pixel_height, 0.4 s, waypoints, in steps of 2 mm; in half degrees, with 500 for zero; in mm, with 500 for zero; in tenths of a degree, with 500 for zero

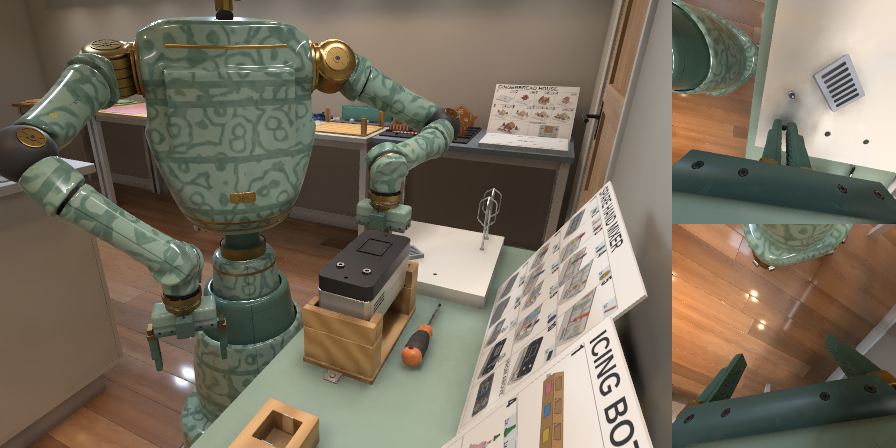R -281 566 679, 0 100 0, 96 0 29, 110. L 103 435 867, -1 100 0, 89 1 -45, 8. Base. Camera 1283, 0 38 92, 100 0 0

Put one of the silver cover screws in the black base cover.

R191356358 L380252427501500499498 B500500500
